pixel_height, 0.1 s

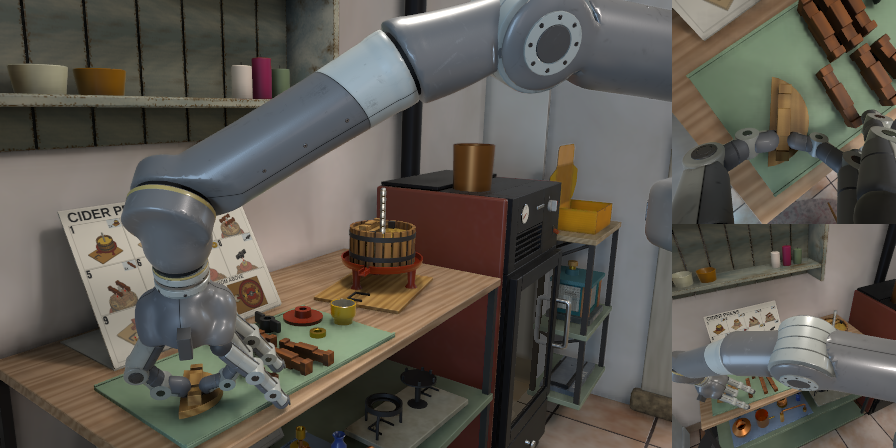R -178 354 649, -5 93 35, 98 -3 21, 9, tips 0 -18 157, 30 107 171, 0 14 160, -30 106 171. Camera 381, 0 20 98, 100 0 0

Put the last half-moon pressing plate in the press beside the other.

R195376045500500500491t500505497i500499501m500492495r500498501
